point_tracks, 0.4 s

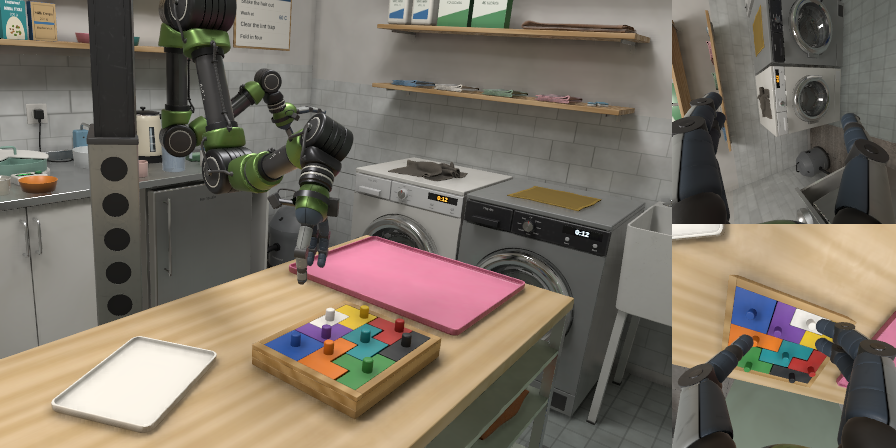R -49 77 1043, -7 96 29, 23 -27 94, 69, tips 0 -44 146, 12 43 146, -12 43 147. L -86 -323 1983, 74 34 58, -44 90 4, 126, tips 0 75 145, 12 -74 147, -12 -74 147. Base. Camera 548, 7 -95 -29
0: (312.1, 201.7, 1.008)
1: (301.3, 274.0, 1.001)
2: (314.9, 257.6, 1.085)
3: (0.000, -0.044, 0.146)
4: (0.012, 0.043, 0.146)
5: (-0.012, 0.043, 0.147)
10: (282.6, 113.9, 1.914)
11: (300.8, 148.5, 1.986)
12: (319.4, 110.5, 1.980)
13: (0.000, 0.075, 0.145)
14: (0.012, -0.074, 0.147)
15: (-0.012, -0.074, 0.147)
base: (0.000, 0.000, 0.000)

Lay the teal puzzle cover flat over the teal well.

done
